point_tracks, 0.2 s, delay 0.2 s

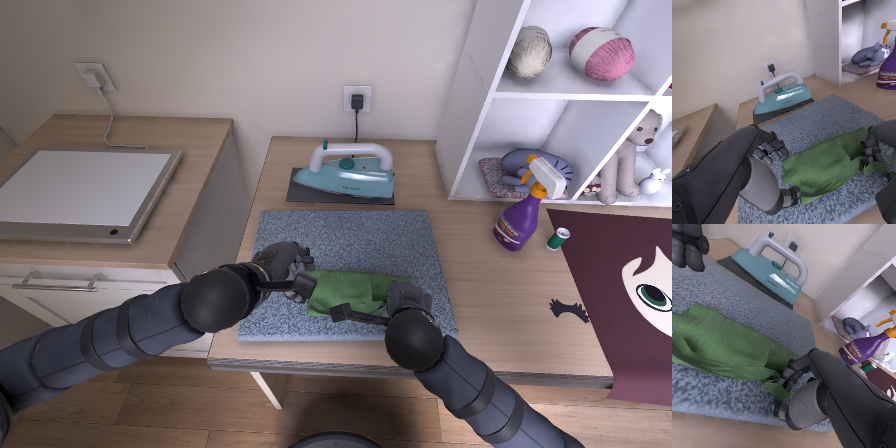R 110 182 627, -2 60 80, 27 -77 58, 17, tips 15 31 124, 24 63 125, 6 63 125, -10 40 66, -21 39 59. L -55 103 576, 35 53 77, -4 83 -56, 45, tips 15 -17 124, 21 -77 125, 4 -77 125, -13 -78 122, -28 -79 110. Base. Head 0 50. Camera 1378, 0 -64 -77
0: (402.1, 288.7, 0.531)
1: (389.1, 324.3, 0.616)
2: (392.3, 306.8, 0.638)
3: (0.015, 0.031, 0.124)
4: (0.024, 0.063, 0.125)
5: (0.006, 0.063, 0.125)
6: (-0.010, 0.040, 0.066)
7: (-0.021, 0.039, 0.059)
10: (271.3, 248.9, 0.484)
11: (302.9, 297.5, 0.558)
12: (306.2, 263.9, 0.594)
13: (0.015, -0.017, 0.124)
14: (0.021, -0.077, 0.125)
15: (0.004, -0.077, 0.125)
16: (-0.013, -0.078, 0.122)
17: (-0.028, -0.079, 0.110)
base: (0.000, 0.000, 0.000)
head: (0.000, 0.874)

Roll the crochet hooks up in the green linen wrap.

0: (402.0, 289.1, 0.531)
1: (389.0, 322.8, 0.619)
2: (391.4, 309.9, 0.635)
3: (0.015, 0.036, 0.124)
4: (0.023, 0.057, 0.125)
5: (0.006, 0.058, 0.125)
10: (271.4, 248.9, 0.484)
11: (303.0, 297.5, 0.558)
12: (306.3, 263.9, 0.594)
16: (-0.013, -0.077, 0.122)
head: (0.000, 0.872)
